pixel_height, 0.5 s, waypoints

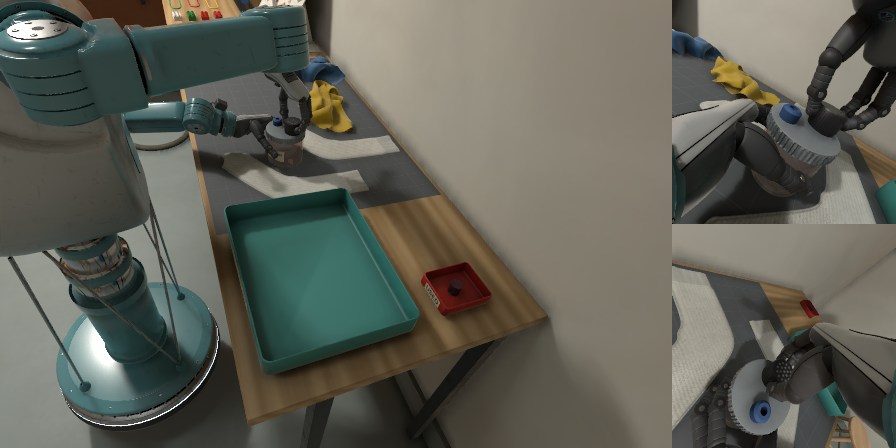R -49 482 828, 0 100 0, 76 0 -65, 33, tips 14 22 124, 22 70 125, 4 71 125. L -70 557 843, 82 37 -44, -48 0 -88, 86, tips 16 6 124, 22 -94 125, 5 -95 125. Base. Camera 600, 8 70 71, 99 -11 0

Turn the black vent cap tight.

R293122118501549499485t502519495i499487497m500494498 L284144041500500500485t497467502i498527499m500515499 B500500500
